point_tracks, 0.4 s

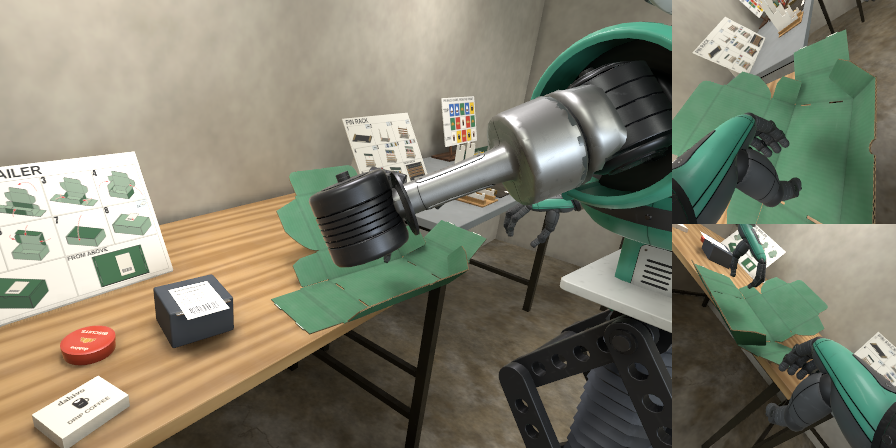R 464 31 1121, -37 83 41, -89 -45 10, 48, tips 15 15 124, 21 77 125, 4 80 125, -12 80 122, -28 82 110. L 118 59 1013, -6 90 43, -21 41 -89, 45, tips 15 -17 124, 21 -77 125, 4 -76 125, -12 -77 122, -28 -79 109. Base. Camera 1308, 6 -93 -36
0: (549.3, 193.9, 1.072)
1: (534.7, 241.6, 1.117)
2: (509.1, 229.3, 1.124)
3: (0.015, 0.015, 0.124)
4: (0.021, 0.077, 0.125)
5: (0.004, 0.080, 0.125)
6: (-0.012, 0.080, 0.122)
7: (-0.028, 0.082, 0.110)
10: (394.0, 199.8, 0.961)
11: (386.0, 255.9, 0.984)
12: (389.2, 242.6, 1.041)
13: (0.015, -0.017, 0.124)
14: (0.021, -0.077, 0.125)
15: (0.004, -0.076, 0.125)
16: (-0.012, -0.077, 0.122)
17: (-0.028, -0.079, 0.109)
base: (0.000, 0.000, 0.000)

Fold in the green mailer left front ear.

0: (539.7, 179.6, 1.067)
1: (527.6, 228.6, 1.112)
2: (500.9, 216.9, 1.119)
3: (0.015, 0.014, 0.124)
4: (0.021, 0.079, 0.125)
5: (0.004, 0.079, 0.126)
6: (-0.013, 0.080, 0.122)
7: (-0.028, 0.082, 0.109)
10: (400.6, 212.4, 0.903)
11: (391.7, 269.3, 0.940)
12: (387.6, 250.7, 0.995)
14: (0.021, -0.077, 0.126)
15: (0.004, -0.077, 0.125)
16: (-0.013, -0.077, 0.122)
17: (-0.027, -0.079, 0.109)
